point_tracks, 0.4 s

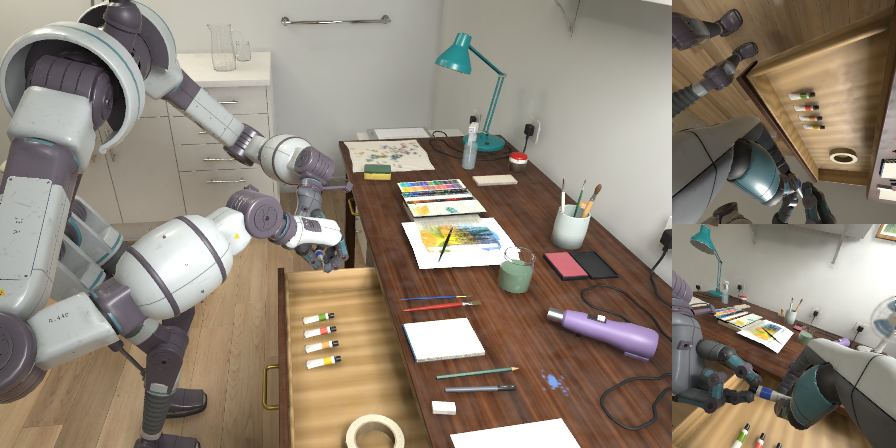R -31 84 1092, 6 65 76, 97 -22 11, 2, tips 22 46 153, 30 69 155, 5 66 153. L -52 57 1153, 21 50 -84, 51 -79 -34, 0, tips 30 -43 153, 24 -69 155, 9 -56 79. Camera 863, 0 -86 -51
0: (316.5, 225.9, 1.002)
1: (316.6, 261.7, 1.091)
2: (325.9, 259.5, 1.093)
3: (0.022, 0.046, 0.153)
4: (0.030, 0.069, 0.155)
5: (0.005, 0.066, 0.153)
10: (305.1, 221.7, 1.254)
11: (315.3, 243.9, 1.150)
12: (311.1, 250.4, 1.157)
13: (0.030, -0.043, 0.153)
14: (0.024, -0.069, 0.155)
15: (0.009, -0.056, 0.079)

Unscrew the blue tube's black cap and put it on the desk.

0: (316.2, 225.6, 1.002)
1: (316.6, 261.3, 1.091)
2: (325.3, 259.2, 1.094)
3: (0.024, 0.067, 0.145)
4: (0.029, 0.049, 0.147)
5: (0.006, 0.062, 0.152)
10: (305.4, 221.5, 1.253)
11: (317.2, 244.8, 1.152)
12: (310.0, 249.1, 1.154)
13: (0.028, -0.057, 0.149)
14: (0.027, -0.056, 0.150)
